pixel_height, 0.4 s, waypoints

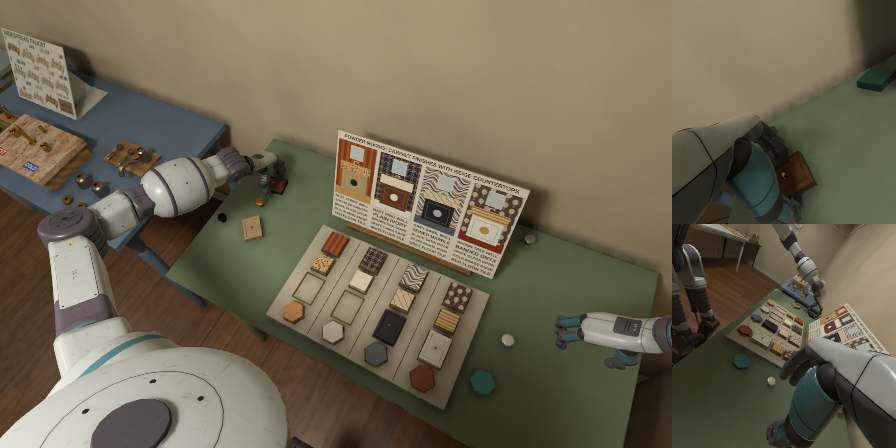R 412 941 235, 1 100 -1, -83 1 55, 70, tips 22 12 153, 34 103 155, 9 103 154. L -362 1115 887, 0 100 0, -33 0 -94, 75, tips 21 -10 153, 34 -105 155, 9 -106 155. Base. Camera 1143, -11 84 53, 99 13 0

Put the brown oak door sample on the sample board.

R587349202500500500501t500500500i500501500m500500500 L273181025500500500497t501498500i500502500m500502500 B500500500
